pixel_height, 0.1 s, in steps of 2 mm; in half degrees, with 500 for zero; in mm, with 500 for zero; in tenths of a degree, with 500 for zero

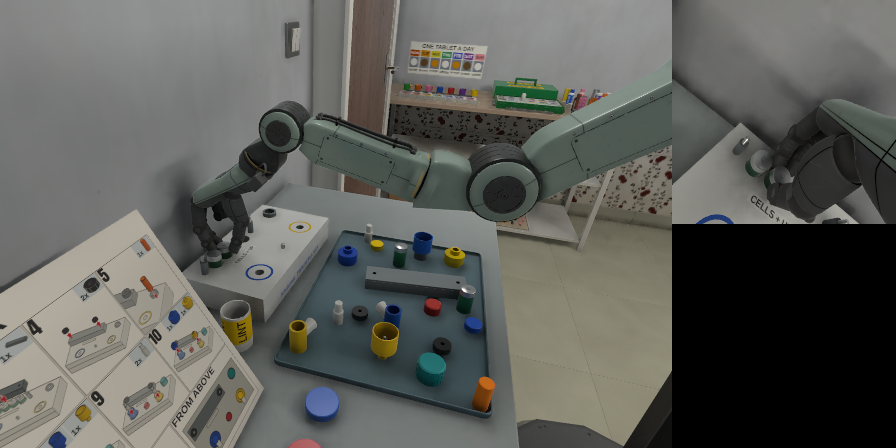R -197 409 644, 0 100 0, -97 0 22, 17, tips 19 36 149, 31 72 150, 8 73 150, -14 52 67. Base. Camera 1291, 2 49 87, 100 -4 0

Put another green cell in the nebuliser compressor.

R222243441500499500501t500499500i500501500m500501500r500500500 B500500500
